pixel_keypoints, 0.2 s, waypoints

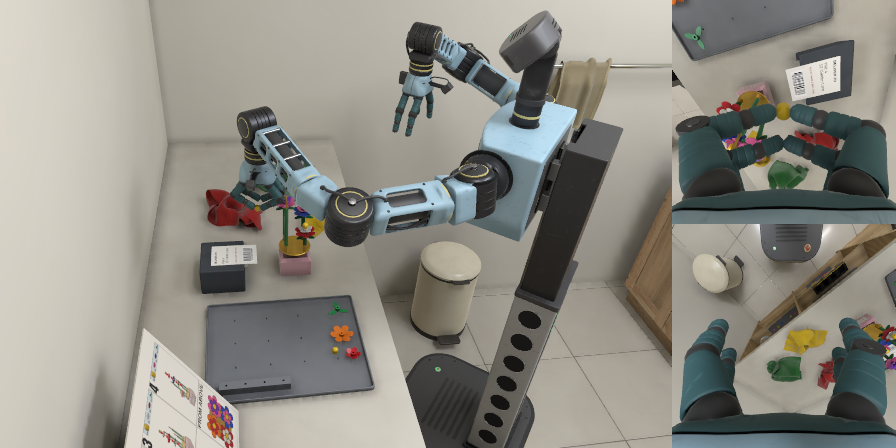R 205 -276 1520, -5 80 59, -53 48 -70, 112, tips 19 -66 131, 19 66 131, -19 66 131, -19 -66 131. L -184 -38 1364, -6 81 59, -99 -10 5, 11, tips 19 13 109, 19 -14 109, -19 -7 109, -19 7 109. Base. Camera 1855, 6 -80 -59

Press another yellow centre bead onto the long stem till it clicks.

R582280500586332500565358500 L434386530430450529439451529t500499499i500501499m500500500r500500500 B500500500
